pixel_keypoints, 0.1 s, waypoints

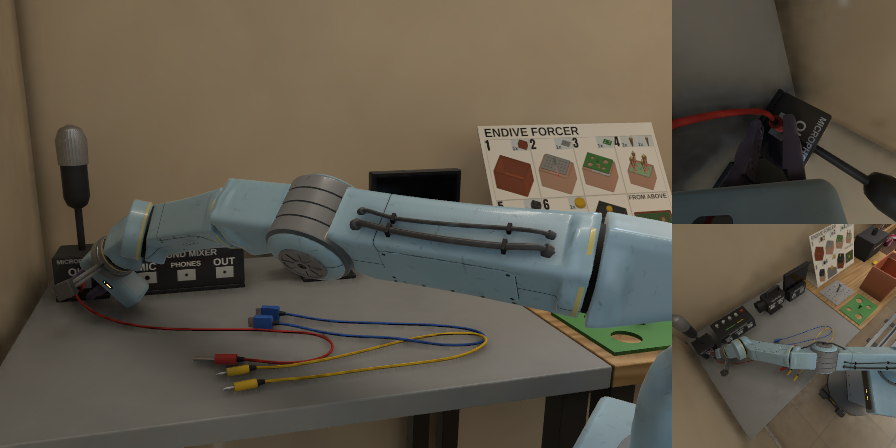R -415 93 995, -74 42 52, -63 -71 -33, 23. Camera 372, 0 -97 -24

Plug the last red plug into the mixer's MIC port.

R304527473270585476250557475
